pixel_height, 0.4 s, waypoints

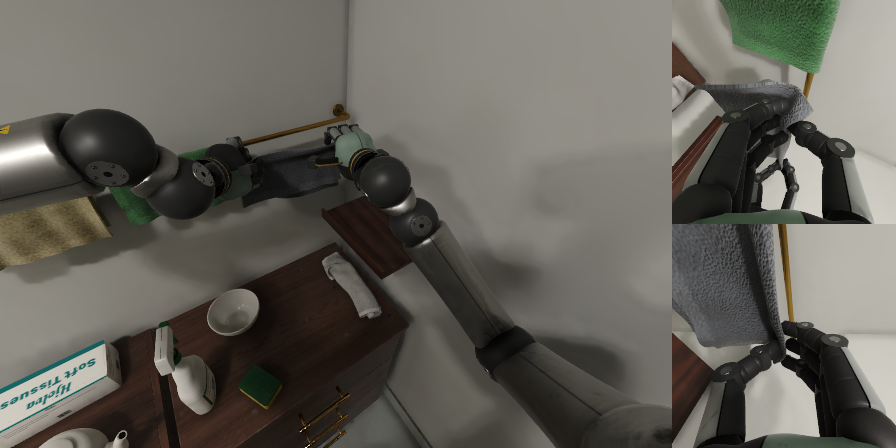R 6 276 573, -30 18 94, -5 -98 18, 4, tips 0 -12 143, 23 5 146, 0 9 148, -23 2 145. L -179 284 495, 5 38 92, -16 -91 39, 4, tips 0 11 143, 23 -2 145, 0 -10 147, -23 0 146. Base. Head -8 42. Camera 808, 0 67 74, 100 0 0

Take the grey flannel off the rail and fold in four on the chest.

R315155512490502493496t500505498i500498499m500492496r500500500 L220181502486494494497t500494498i500501500m500506498r500502499 B500500500
